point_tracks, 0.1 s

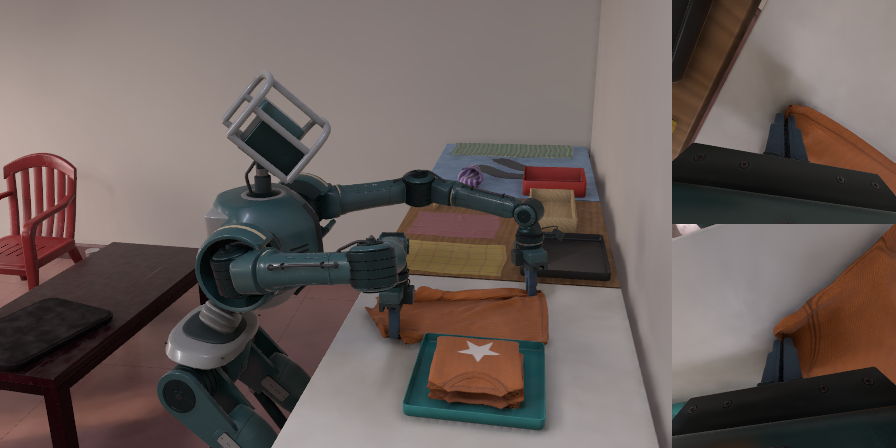R 134 247 1708, 4 95 31, 26 -31 92, 2. L 499 169 1909, 11 95 30, 13 28 -95, 4. Base. Camera 781, -3 -95 -31
0: (392.7, 282.3, 1.671)
1: (392.7, 333.0, 1.697)
2: (394.5, 328.7, 1.718)
10: (528.9, 245.0, 1.873)
11: (532.0, 290.9, 1.897)
12: (528.5, 287.5, 1.920)
base: (0.000, 0.000, 0.000)

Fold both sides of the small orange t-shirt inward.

0: (392.9, 283.2, 1.671)
1: (392.8, 333.6, 1.699)
2: (394.5, 329.8, 1.718)
10: (530.4, 243.5, 1.867)
11: (533.3, 289.4, 1.893)
12: (530.0, 285.6, 1.917)
